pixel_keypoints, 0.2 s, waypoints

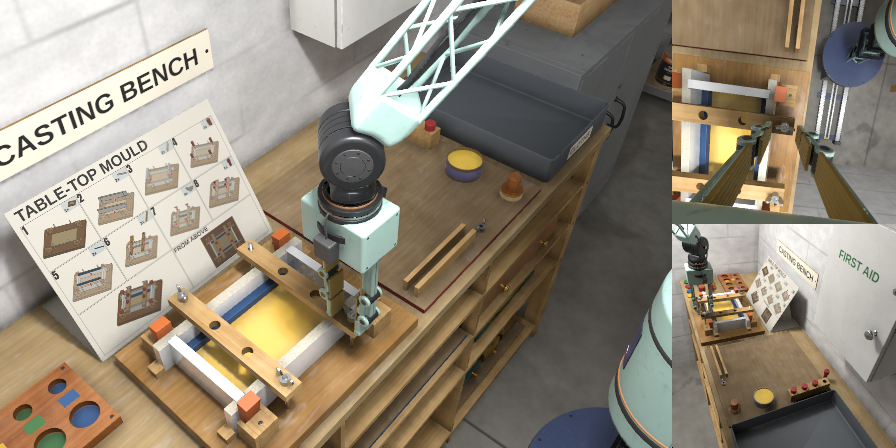R 22 141 1080, 1 72 70, 74 46 -49, 48. Camera 996, 0 -72 -70

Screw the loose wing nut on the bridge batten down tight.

R514549500497606501530641498
